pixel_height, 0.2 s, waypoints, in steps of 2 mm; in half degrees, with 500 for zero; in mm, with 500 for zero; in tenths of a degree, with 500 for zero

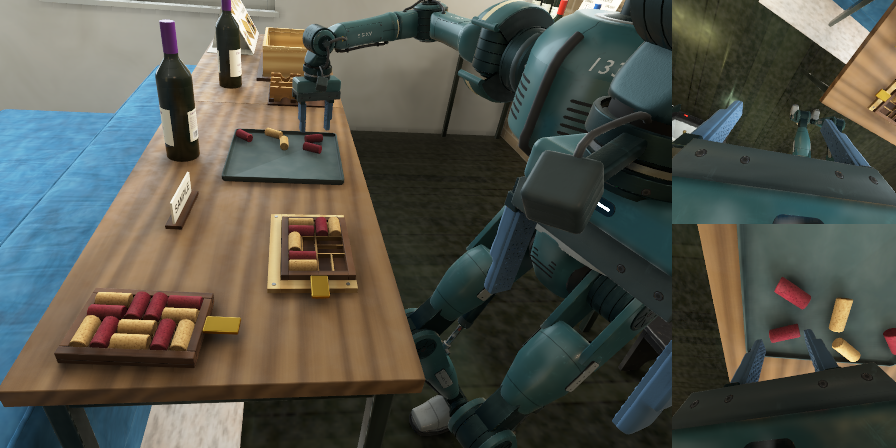R -21 432 1084, 1 100 0, -92 0 -38, 55. L 168 215 205, 0 100 0, -37 0 93, 110. Base. Camera 1302, 4 56 83, 100 -8 0

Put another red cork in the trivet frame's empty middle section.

R314126434500499500500
